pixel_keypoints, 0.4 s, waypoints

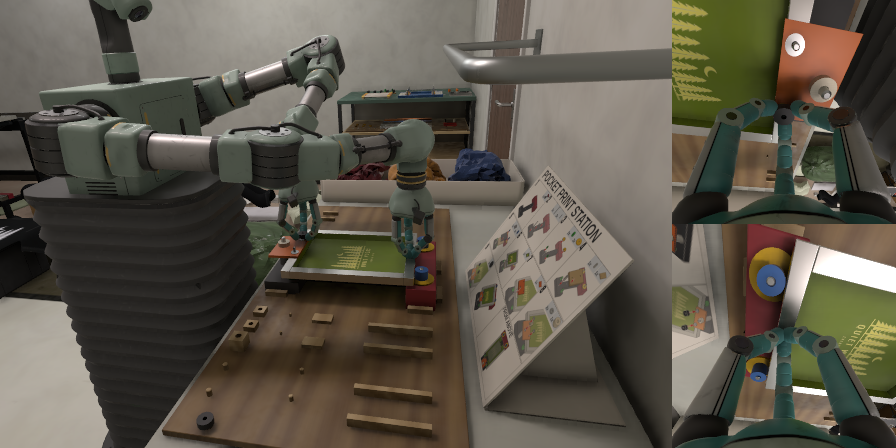R 163 59 925, 6 92 39, -87 -14 48, 0, tips 0 -7 147, 6 2 147, -5 3 147. L -81 22 1026, 5 92 39, -89 22 -39, 18, tips 0 17 146, 15 -9 147, -15 -7 146. Base. Camera 521, -6 -92 -39

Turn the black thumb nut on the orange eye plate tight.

R574465502581544498566540505t500516491i479489486m521488486 L462442499463511513470514486t500487494i481512489m521507489 B500500500
